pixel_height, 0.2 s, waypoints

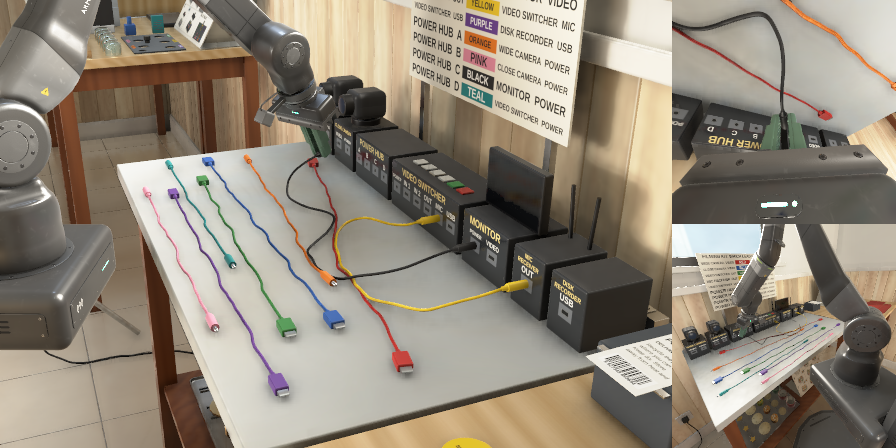R -31 458 1416, 28 89 36, -79 0 62, 11. Camera 534, 0 40 92, 100 0 0

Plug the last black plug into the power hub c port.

R327150078499518499489
